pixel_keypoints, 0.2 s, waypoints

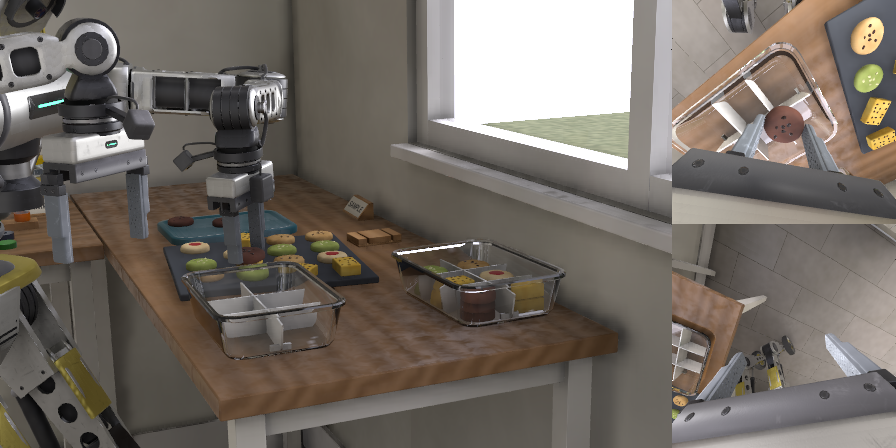R -257 17 1150, 3 97 22, -50 21 -84, 110. L -131 36 1529, 5 95 30, 44 -29 85, 53. Base. Camera 1268, -3 -97 -22

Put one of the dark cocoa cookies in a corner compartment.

R258360500306503500225541500 L399428463419538464394562465 B500500500
